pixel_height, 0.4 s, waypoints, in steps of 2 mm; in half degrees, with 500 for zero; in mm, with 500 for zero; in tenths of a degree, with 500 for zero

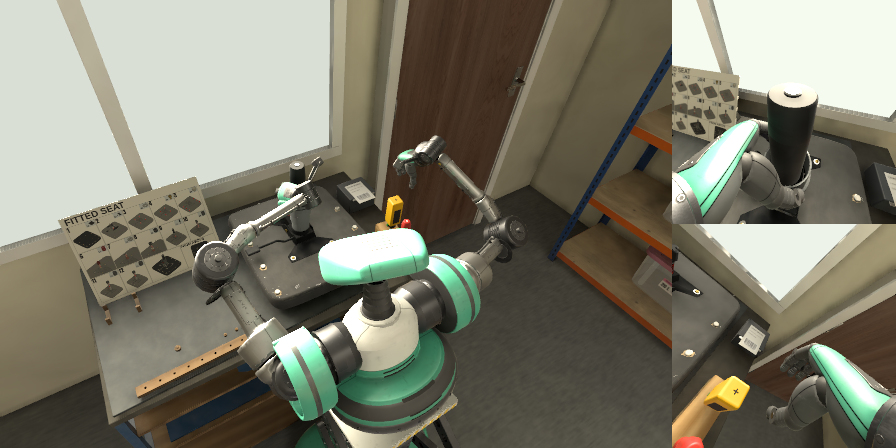R 252 863 1086, 10 99 9, -40 -4 91, 55, tips 15 12 125, 21 82 126, 4 82 126, -13 83 122, -28 85 109. L -104 888 1015, 24 80 55, 91 0 -41, 73, tips 16 -4 124, 24 -91 125, 6 -92 125, -10 -43 56, -22 -41 51. Base. Camera 1914, 1 71 71, 100 -2 0

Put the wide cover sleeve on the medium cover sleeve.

R405177526500500500501t500500500i500500500m500500500r500500500l500500500 L294196522500500500517t500509500i500492500m500492500r500502506l500501505 B500500500
